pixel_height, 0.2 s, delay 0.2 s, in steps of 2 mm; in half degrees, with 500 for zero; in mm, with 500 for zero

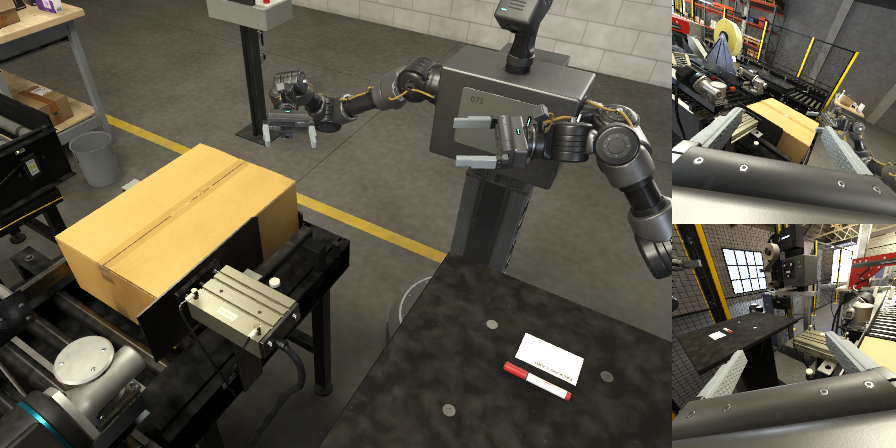R -119 708 1124, 16 7 -98, -98 -13 -17, 110. L 250 540 858, -99 7 13, 12 -12 99, 110. Camera 1888, 0 66 75, 100 0 0

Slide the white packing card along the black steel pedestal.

R292142591504499501494 L464148671499501496477
